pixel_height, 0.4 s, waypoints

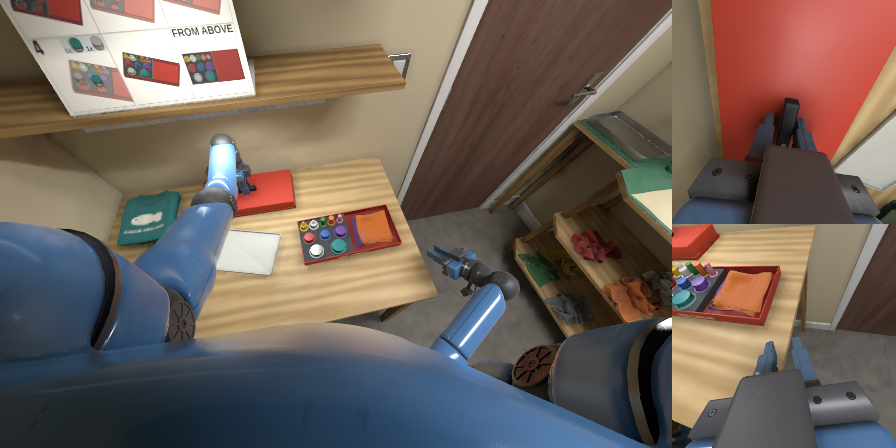R 342 724 314, -43 58 69, 85 0 53, 24. L -377 736 606, 0 100 0, 19 0 -98, 29. Base. Camera 796, 0 86 51, 100 0 0

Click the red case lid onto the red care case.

R433250072500500500500 L246188057499500500471 B500500500
